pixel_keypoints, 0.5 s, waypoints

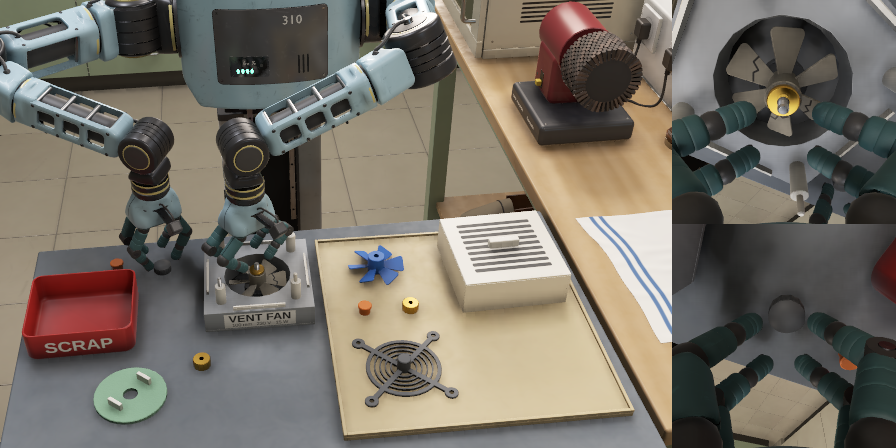R -299 46 1499, -5 75 66, -82 34 -46, 32, tips 19 -23 131, 19 25 131, -19 16 129, -19 -17 129. L -139 63 1438, -1 79 61, -75 39 -53, 34, tips 19 25 109, 19 -25 110, -19 -25 110, -19 25 109. Base. Camera 977, 0 -79 -61

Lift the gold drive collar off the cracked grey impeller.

R314442491336515492305534490t500496500i500502500m500510502r500491502 L411476507406570511423558502t500491498i500511498m500510498r500491498 B500500500
